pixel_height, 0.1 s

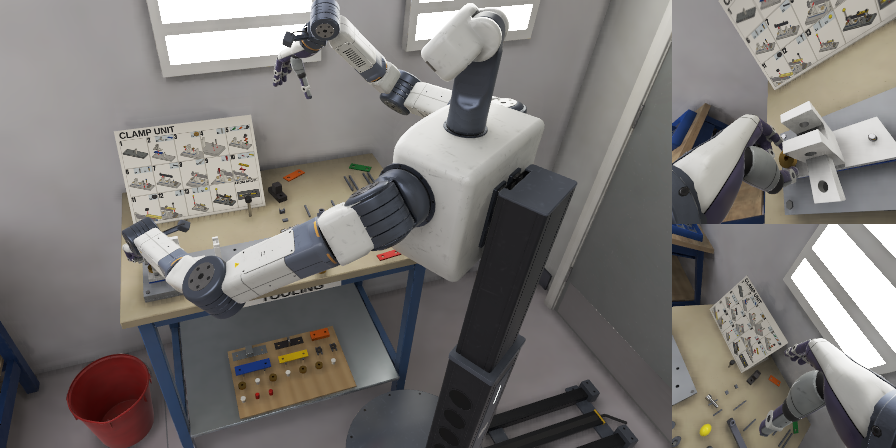R -107 553 1241, 0 100 0, -74 0 67, 96, tips 15 -12 123, 21 106 124, 4 106 125, -13 107 122, -28 104 102. L -485 954 973, -1 100 1, 55 1 -84, 17, tips 17 -25 124, 15 -69 125, 7 -44 70, -10 -41 62, -22 -41 56. Base. Camera 1015, 1 63 77, 100 -2 0

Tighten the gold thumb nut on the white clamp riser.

R291087462 L152266062500500500483t501484497i502516497m500500500r500500500l501500499 B500500500
